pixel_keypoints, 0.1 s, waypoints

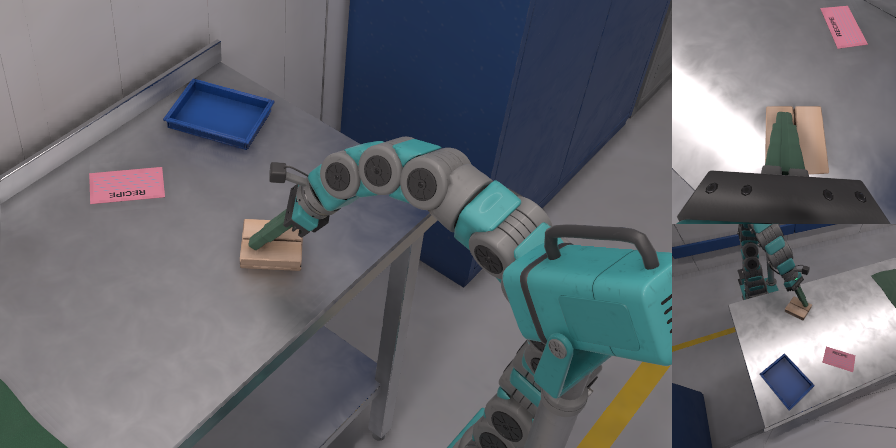R -128 27 1665, -66 45 60, 12 -73 68, 0. Camera 2077, 5 -68 -73

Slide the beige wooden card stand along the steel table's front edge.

R463521471415587469415573469
